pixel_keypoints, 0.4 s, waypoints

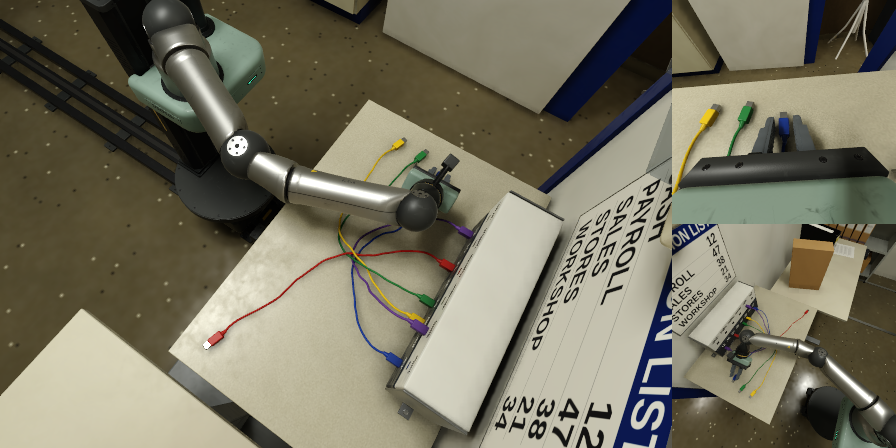R 243 -113 884, 42 -40 82, 84 51 -18, 25. Base. Camera 1569, 3 -39 -92

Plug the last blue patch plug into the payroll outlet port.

R590455513592423512609437512 B500500500
